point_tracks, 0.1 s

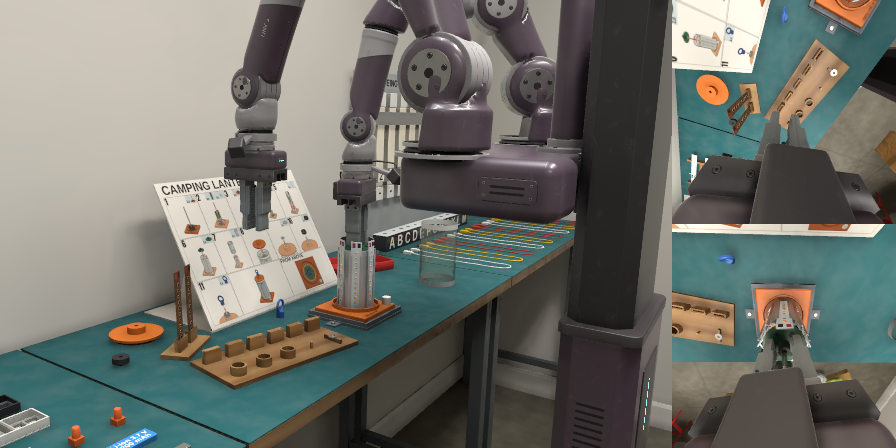R 41 30 1237, -1 98 18, 38 -16 91, 25. L -137 -3 1051, -3 98 18, 92 9 -37, 14. Base. Camera 407, 2 -98 -18
0: (356.4, 178.3, 1.216)
1: (351.5, 240.0, 1.217)
2: (359.4, 235.9, 1.258)
10: (254.8, 150.6, 1.029)
11: (263.5, 222.3, 1.045)
12: (245.8, 220.4, 1.058)
base: (0.000, 0.000, 0.000)

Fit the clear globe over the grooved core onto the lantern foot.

0: (356.7, 174.3, 1.214)
1: (351.8, 236.2, 1.215)
2: (359.7, 232.2, 1.256)
10: (254.9, 150.6, 1.029)
11: (263.5, 222.3, 1.045)
12: (245.9, 220.4, 1.057)
